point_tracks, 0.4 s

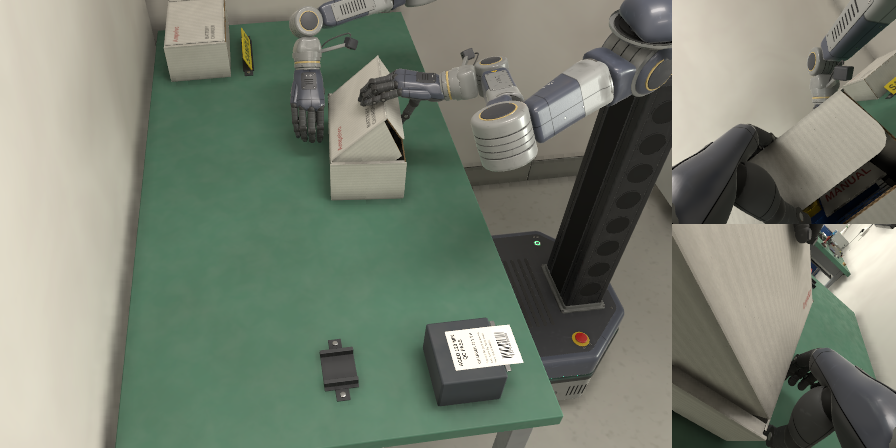R -46 -228 1555, 1 69 72, 4 72 -69, 60, tips 15 9 124, 21 84 126, 4 85 125, -12 85 122, -27 87 109. L 104 -250 1414, -58 51 63, 81 46 36, 88, tips 16 3 125, 21 -99 126, 4 -102 126, -13 -98 122, -28 -98 105. Base. Camera 1019, -1 -69 -72
0: (313.7, 83.4, 1.468)
1: (315.1, 115.9, 1.582)
2: (315.8, 136.9, 1.527)
3: (0.015, 0.009, 0.124)
4: (0.021, 0.084, 0.126)
5: (0.004, 0.085, 0.125)
6: (-0.012, 0.085, 0.122)
7: (-0.027, 0.087, 0.109)
10: (420.3, 69.4, 1.338)
11: (402.7, 119.5, 1.433)
12: (363.4, 93.0, 1.394)
13: (0.016, 0.003, 0.125)
14: (0.021, -0.099, 0.126)
15: (0.004, -0.102, 0.126)
16: (-0.013, -0.098, 0.122)
17: (-0.028, -0.098, 0.105)
base: (0.000, 0.000, 0.000)

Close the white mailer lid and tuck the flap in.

0: (313.7, 83.3, 1.467)
1: (315.0, 115.7, 1.582)
2: (315.7, 136.9, 1.527)
7: (-0.028, 0.088, 0.109)
10: (421.4, 70.7, 1.339)
11: (400.1, 118.6, 1.431)
12: (366.8, 95.3, 1.396)
13: (0.014, -0.005, 0.126)
14: (0.022, -0.097, 0.126)
16: (-0.013, -0.097, 0.122)
17: (-0.028, -0.098, 0.106)
